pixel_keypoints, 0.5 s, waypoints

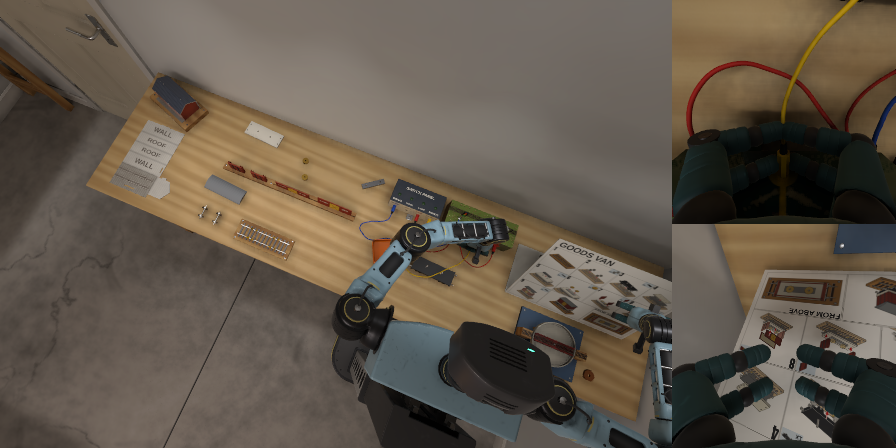R 917 279 1082, 44 4 90, -85 -32 43, 21, tips 19 -19 109, 19 19 109, -19 19 109, -19 -18 109. L 492 79 1304, 0 26 97, -92 -37 10, 0, tips 19 4 107, 19 -6 107, -19 -11 107, -19 10 110. Base. Camera 1294, 1 -25 -97

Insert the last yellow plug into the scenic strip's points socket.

R811645503805637503789628503t500500500i500500500m500500500r500500500 L646517499630527499635530499t500487488i500520479m500518482r500477476 B500500500
